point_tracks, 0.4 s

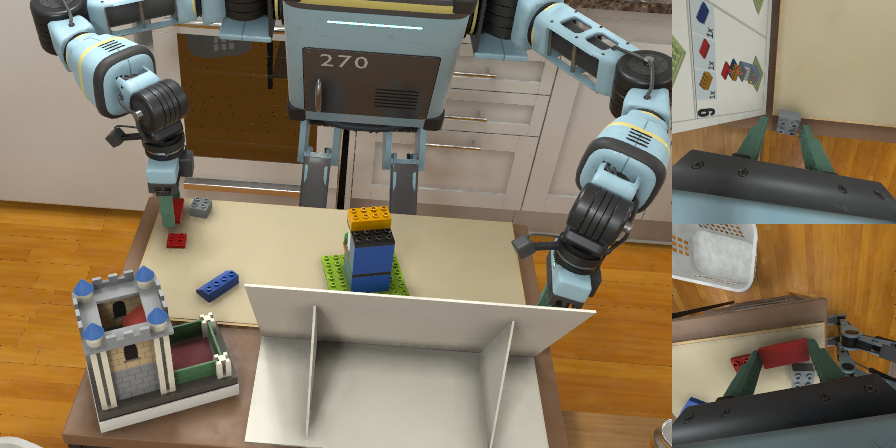R -290 -30 1424, -4 76 65, -3 -65 76, 63. L 318 147 1243, -22 77 59, 19 -56 80, 44. Base. Camera 956, 5 -76 -65
0: (163.7, 149.9, 1.346)
1: (167.2, 221.0, 1.392)
2: (173.1, 191.1, 1.455)
10: (573.0, 260.5, 1.171)
11: (541.7, 305.2, 1.269)
12: (542.5, 332.9, 1.217)
base: (0.000, 0.000, 0.000)

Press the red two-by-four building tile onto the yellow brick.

0: (195.5, 130.7, 1.292)
1: (205.3, 202.8, 1.344)
2: (195.8, 177.2, 1.396)
10: (573.2, 260.4, 1.171)
11: (541.8, 305.2, 1.269)
12: (542.7, 332.9, 1.217)
